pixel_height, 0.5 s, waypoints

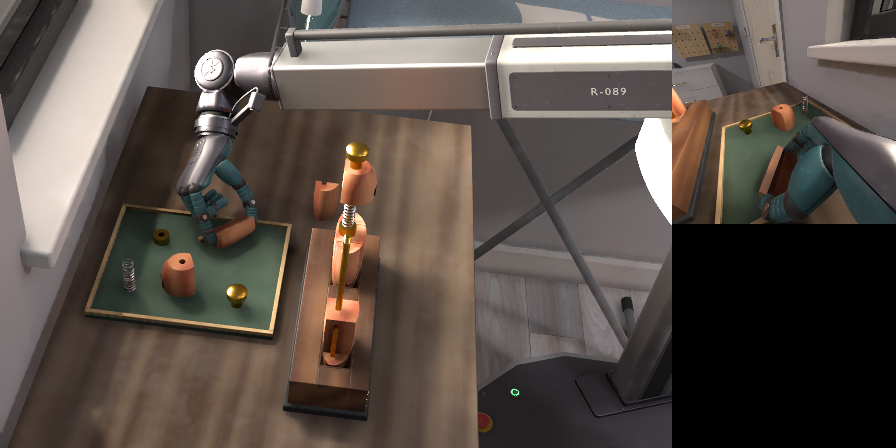R -72 1023 1052, 49 73 -48, -72 3 -69, 35, tips 16 8 122, 15 81 123, 6 34 82, -8 30 74, -17 31 66. Base. Camera 1053, 6 69 72, 100 -9 0

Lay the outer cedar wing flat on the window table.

R228219043500500500485t500520498i502478498m501498492r500498493l501499493 B500500500
